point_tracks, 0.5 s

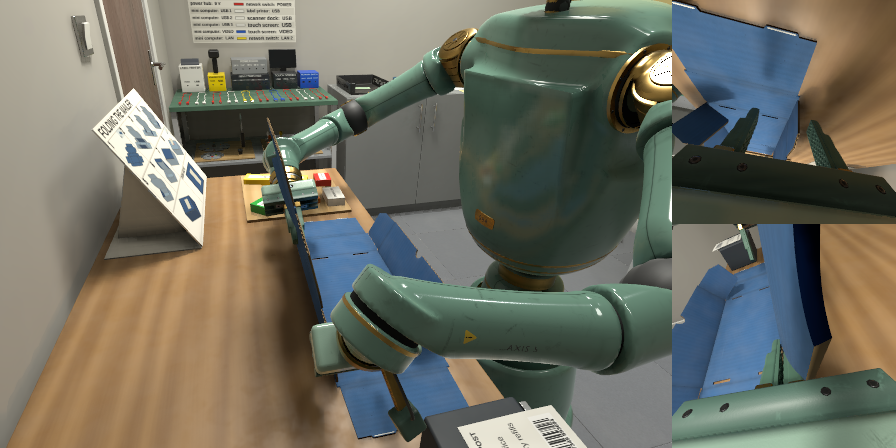R -74 25 808, 23 83 -51, -97 16 -16, 3. L 20 175 532, -11 46 88, -98 11 -17, 64. Base. Camera 1258, 1 -88 -47
0: (287.1, 187.5, 0.869)
1: (302.9, 234.6, 0.810)
2: (291.5, 236.5, 0.806)
10: (366.4, 338.1, 0.426)
11: (318.3, 363.6, 0.524)
12: (381.5, 352.8, 0.539)
base: (0.000, 0.000, 0.000)

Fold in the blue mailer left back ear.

0: (287.3, 188.5, 0.871)
1: (302.2, 235.9, 0.812)
2: (292.1, 237.6, 0.808)
10: (402.8, 331.2, 0.469)
11: (350.7, 340.6, 0.576)
12: (407.7, 330.0, 0.590)
